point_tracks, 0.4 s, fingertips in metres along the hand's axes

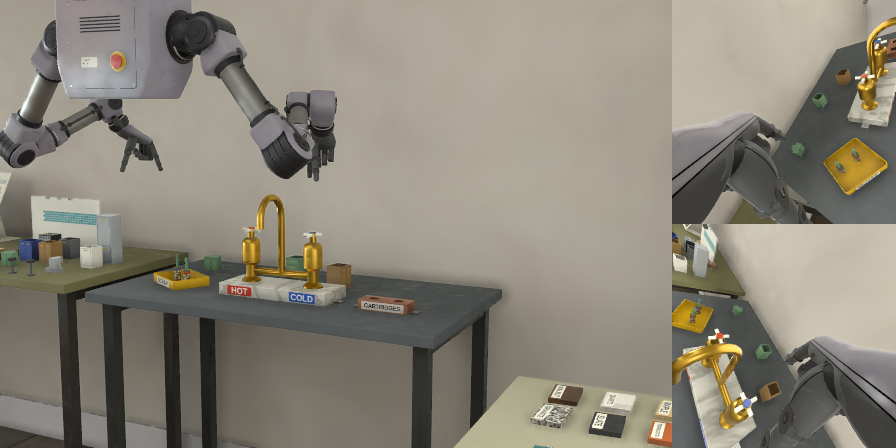R -58 -134 2363, 0 99 14, -9 -14 99, 71, tips 15 -12 123, 26 105 125, 5 43 74, -11 40 66, -27 38 59. L -602 -174 2638, 0 99 14, -86 7 -51, 71, tips 15 12 123, 26 -105 125, 5 -44 74, -11 -40 66, -27 -38 59. Base. Camera 561, 0 -99 -14
0: (313.7, 130.9, 2.346)
1: (315.1, 175.9, 2.318)
2: (312.8, 173.1, 2.408)
3 thumb: (0.015, -0.012, 0.123)
4 index: (0.026, 0.105, 0.125)
5 middle: (0.005, 0.043, 0.074)
6 ring: (-0.011, 0.040, 0.066)
7 little: (-0.027, 0.038, 0.059)
10: (139.0, 127.6, 2.621)
11: (125.8, 167.3, 2.615)
12: (154.6, 166.1, 2.662)
13 thumb: (0.015, 0.012, 0.123)
14 index: (0.026, -0.105, 0.125)
15 middle: (0.005, -0.044, 0.074)
16 ring: (-0.011, -0.040, 0.066)
17 little: (-0.027, -0.038, 0.059)
base: (0.000, 0.000, 0.000)

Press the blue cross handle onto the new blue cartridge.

done
